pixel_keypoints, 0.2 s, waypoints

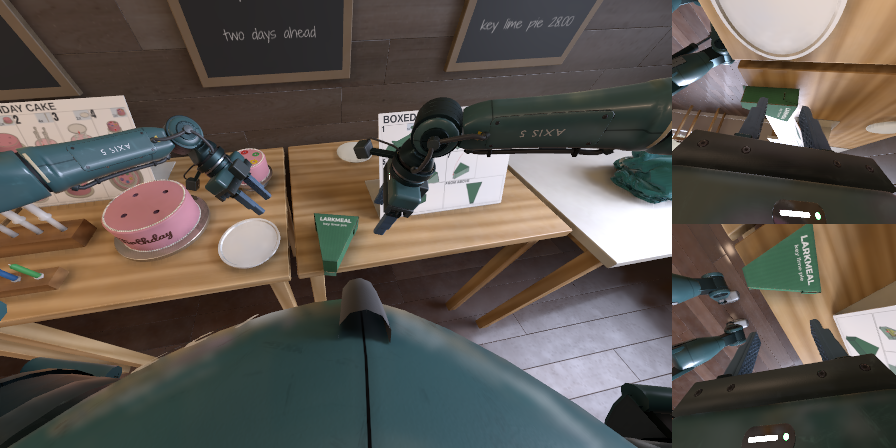R 94 -22 479, -21 53 82, 11 -82 56, 70. L -187 -55 567, 57 58 59, 10 -76 64, 45. Base. Head 5 51. Camera 540, 0 -64 -77

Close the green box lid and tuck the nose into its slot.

done
